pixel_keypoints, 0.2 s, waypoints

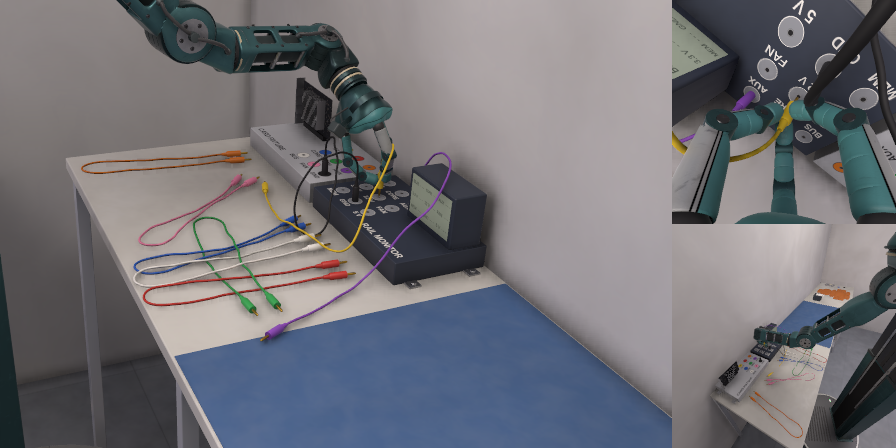R 79 -86 1503, 31 89 34, -49 -16 85, 7, tips 0 -10 151, 13 7 151, -10 6 151. Base. Camera 677, 6 -89 -45

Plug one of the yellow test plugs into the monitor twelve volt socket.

R524332501547428503541426499t500513493i483490490m518490488
